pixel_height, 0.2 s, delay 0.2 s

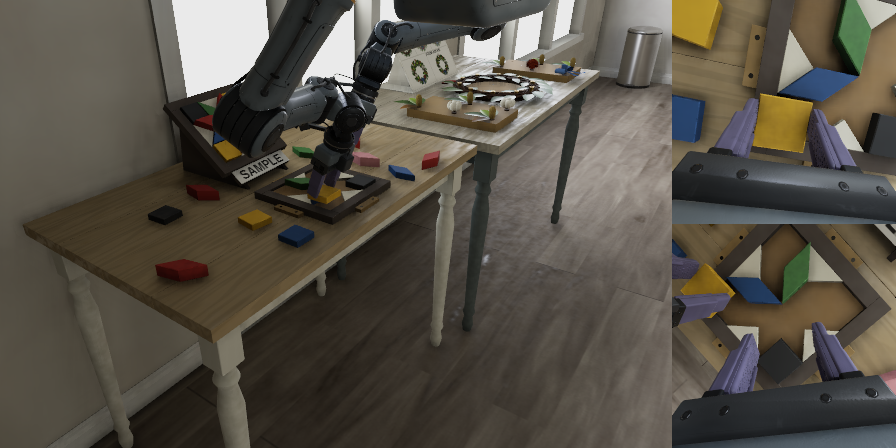R 6 476 1302, -40 90 -15, -35 0 94, 60. L -47 533 1169, -31 93 21, 58 0 81, 56. Base. Camera 603, -1 48 88, 100 2 0

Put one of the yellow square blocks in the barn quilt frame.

R334134126500527502500 L325185063500502500490 B500500500
